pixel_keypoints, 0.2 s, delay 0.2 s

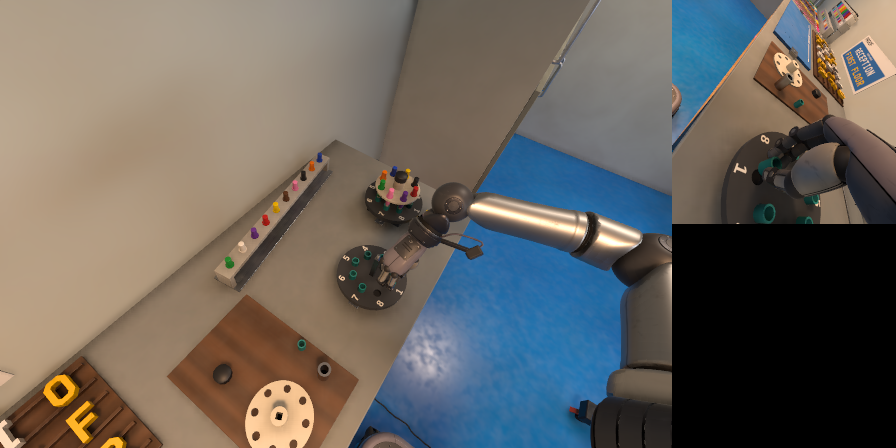R 118 118 625, -8 61 79, -82 41 -41, 8, tips 13 30 104, 21 50 105, 5 50 105, -8 36 47. Base. Camera 630, 8 -61 -79

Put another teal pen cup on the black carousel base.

R571532509560576505552583511t501508497i499496499m501496498r500500500 B500500500
